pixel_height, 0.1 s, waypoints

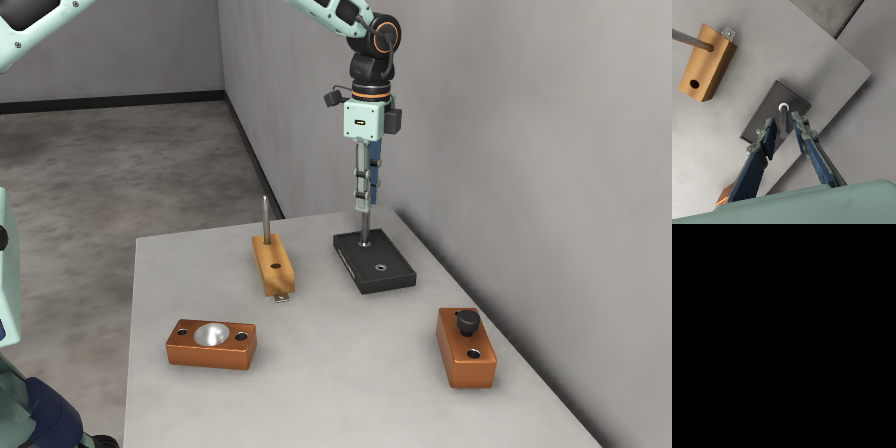R 62 406 858, 1 100 0, 40 0 92, 28. Base. Camera 528, 1 47 88, 100 -1 0

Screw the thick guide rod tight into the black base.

R366196122500421500500 B500500500
